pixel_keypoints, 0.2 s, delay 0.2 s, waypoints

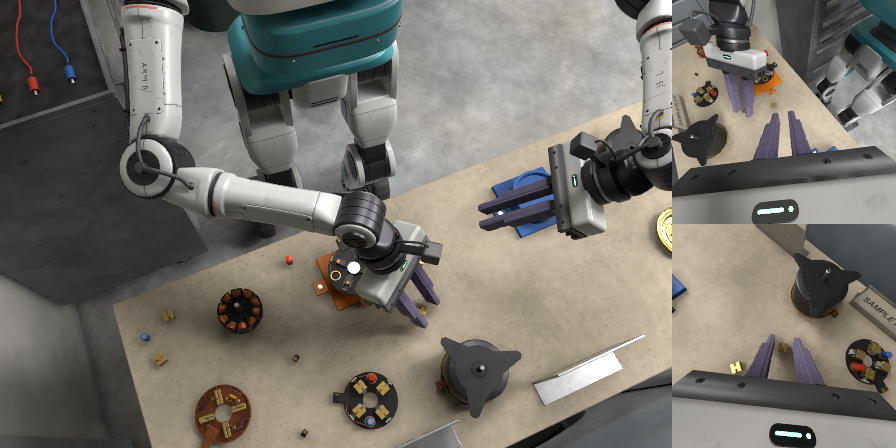R 148 142 920, 45 57 69, -51 80 -33, 34. L 239 -12 864, -66 26 71, 4 -93 38, 17. Base. Camera 1788, 1 -37 -93

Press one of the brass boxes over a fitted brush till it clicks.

R561571500590618494585633506 L723453500650471500652503500 B501500500
